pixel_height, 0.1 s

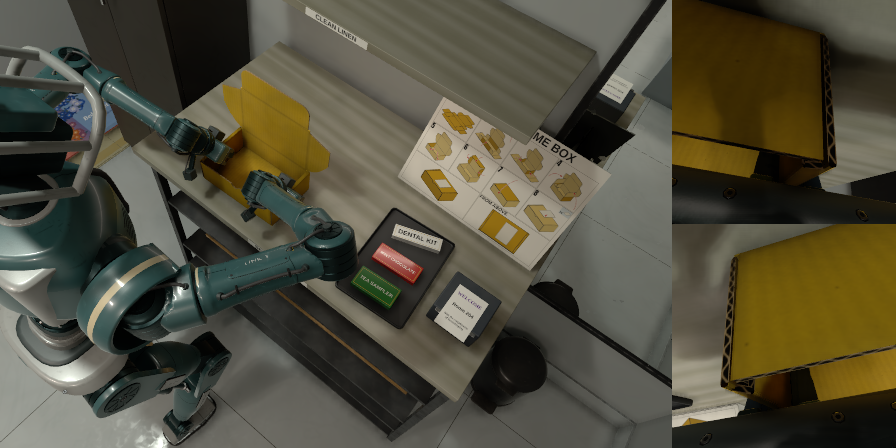R -10 1064 720, 35 81 47, -79 -1 61, 12. L -191 1067 851, 34 82 46, -80 0 60, 9. Base. Camera 1095, 8 85 51, 100 -9 0

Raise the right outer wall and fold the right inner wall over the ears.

R292196028498501499495 L226151028500501500491
